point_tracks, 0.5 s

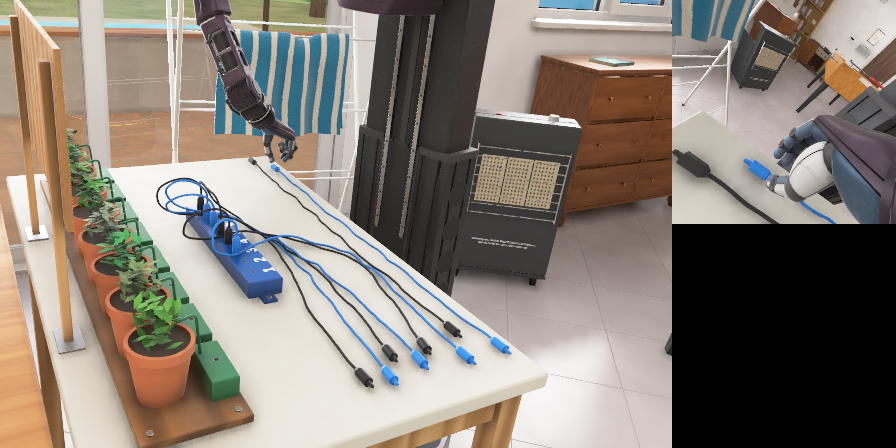R -141 -162 1573, -9 85 52, 87 -18 45, 18, tips 13 24 104, 20 55 105, 5 55 105, -9 34 55, -18 33 49. Base. Camera 536, 9 -91 -40
0: (279.5, 110.0, 1.511)
1: (269.9, 157.5, 1.565)
2: (284.3, 155.4, 1.582)
3: (0.013, 0.024, 0.104)
4: (0.020, 0.055, 0.105)
5: (0.005, 0.055, 0.105)
6: (-0.009, 0.034, 0.055)
7: (-0.018, 0.033, 0.049)
base: (0.000, 0.000, 0.000)

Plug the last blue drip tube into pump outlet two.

0: (277.2, 120.8, 1.532)
1: (267.5, 167.2, 1.585)
2: (281.7, 165.1, 1.603)
5: (0.005, 0.054, 0.105)
